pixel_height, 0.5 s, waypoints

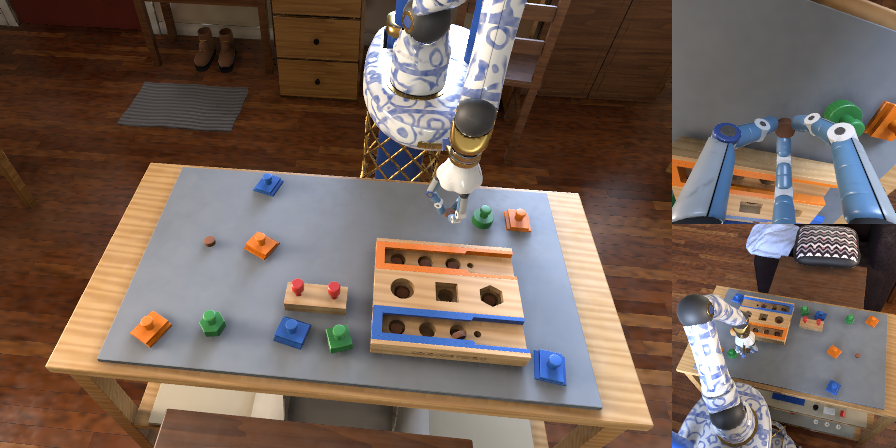R 255 780 714, 0 100 -1, 93 -1 -36, 18, tips 0 -16 146, 16 9 146, -14 8 146. Base. Camera 843, 0 76 65, 100 -1 0

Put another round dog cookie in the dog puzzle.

R449255095500497500485t500508497i491494496m510495495 B500500500
